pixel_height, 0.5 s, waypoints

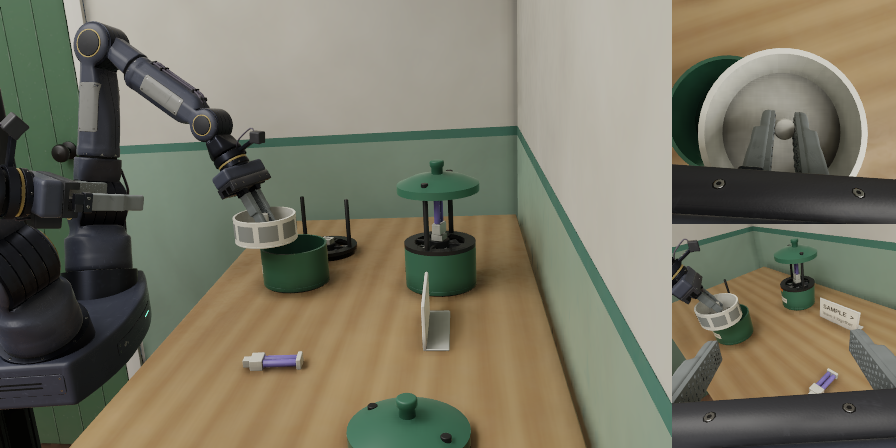R -328 211 967, 73 24 64, 65 2 -76, 110. L -172 371 1374, 43 85 -30, -57 0 -82, 15. Camera 526, -2 27 96, 100 8 0

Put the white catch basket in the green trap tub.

R114195315 L289218140501500499486
